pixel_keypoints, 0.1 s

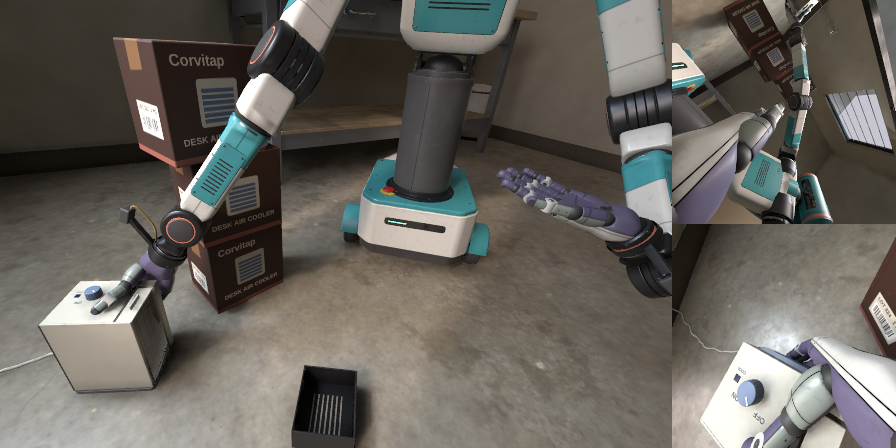R -410 161 588, -50 78 -39, -37 22 91, 93, tips 24 -21 117, 21 107 117, 4 109 120, -12 110 117, -28 105 96. L 339 -89 441, -30 -85 -42, 80 2 -61, 27, tips 56 -104 74, 27 -141 92, 5 -150 97, -17 -142 92, -40 -121 80. Camera 575, 5 -87 -49

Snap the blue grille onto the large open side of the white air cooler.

R329548513278631521293624519t467526501i500500500m500500501r500499501l500500500 L741513499767400495720406502t500500500i500500500m500501501r500500500l500501500
